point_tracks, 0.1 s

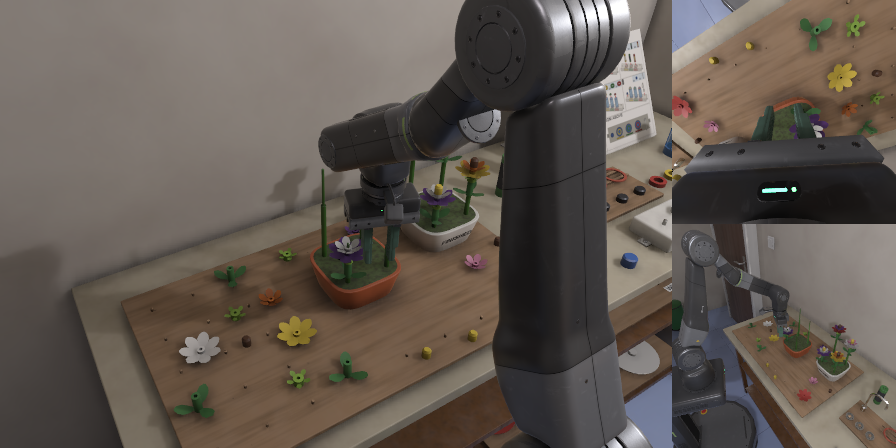R 71 49 948, 0 79 61, -98 12 -15, 28. Base. Camera 794, 0 -80 -60
0: (381.5, 192.5, 0.875)
1: (392.1, 250.6, 0.951)
2: (363.8, 254.2, 0.944)
base: (0.000, 0.000, 0.000)

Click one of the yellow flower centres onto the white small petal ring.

0: (403.9, 215.1, 0.863)
1: (413.0, 272.3, 0.939)
2: (384.5, 276.1, 0.932)
